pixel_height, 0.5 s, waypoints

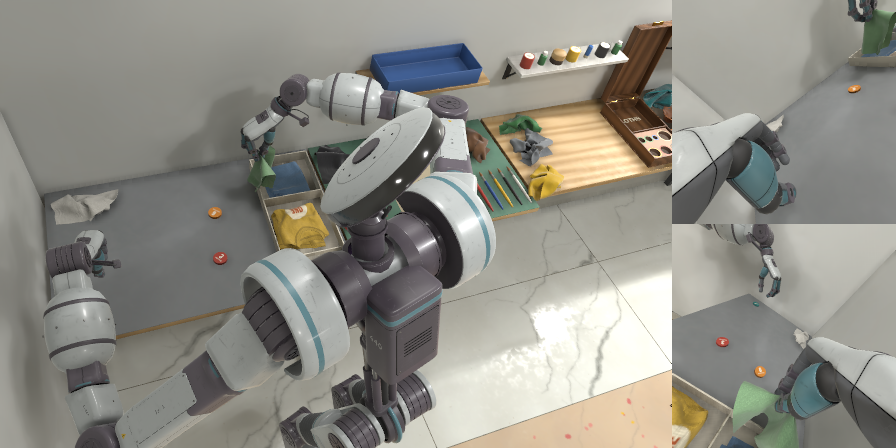R -108 1328 1298, -1 100 0, -94 -1 -33, 0, tips 21 49 154, 29 65 155, 4 59 154. L -507 1389 895, -1 100 8, 21 8 -97, 31, tips 21 -33 153, 30 -84 154, 6 -84 154. Base. Camera 1531, 8 78 61, 99 -10 0

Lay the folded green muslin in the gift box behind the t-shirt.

R294143187500500500500t504536484i499476489m503491495 L100263141500500500500t500501500i500500500m500500500 B500500500
